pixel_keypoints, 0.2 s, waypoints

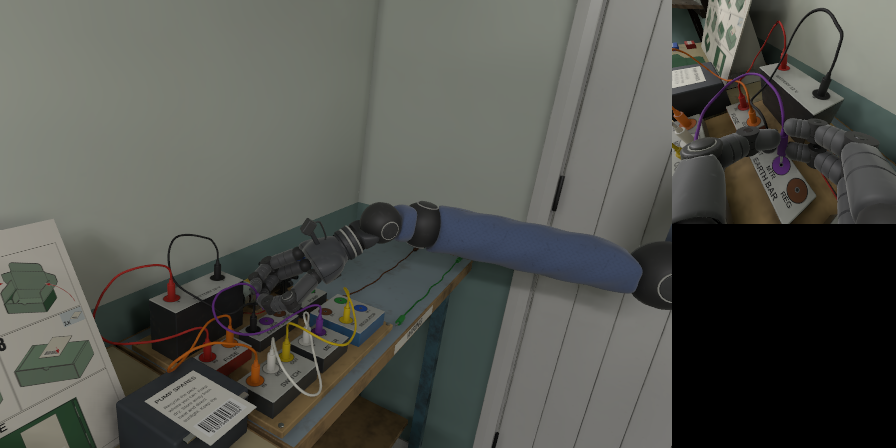R -140 133 803, -85 51 -15, -36 -35 87, 4, tips 0 -16 159, 15 9 160, -15 13 160. Base. Camera 1304, 8 -94 -33

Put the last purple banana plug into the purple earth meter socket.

R478559501422616503420608497t500507497i500494497m500494497 B500500500
